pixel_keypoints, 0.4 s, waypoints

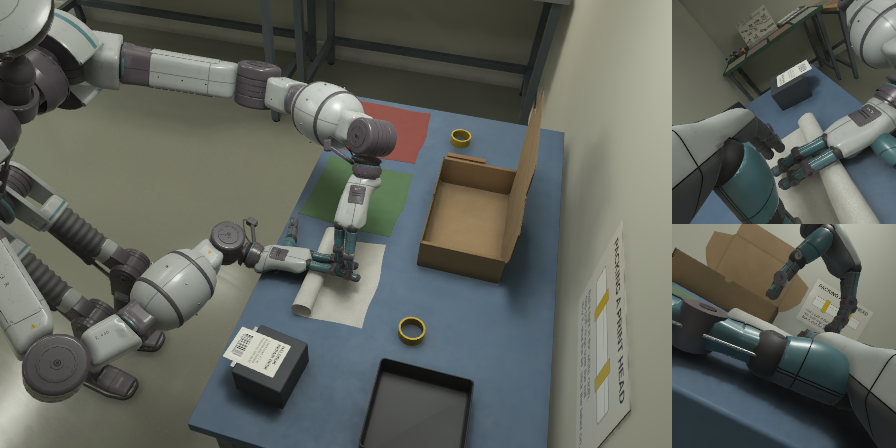R -41 150 1412, 55 63 54, 78 -18 -60, 119, tips 154 1 39, 38 178 119, 7 189 125. L 30 44 1317, 0 69 73, 23 -71 67, 105, tips 22 5 153, 30 -121 155, 6 -121 155. Base. Camera 1939, 0 -68 -74

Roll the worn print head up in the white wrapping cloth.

R454546503462595502505585502t500500500i498497503m500500500 L514472500518495502507558500t501500500i500500500m500500500 B500500500
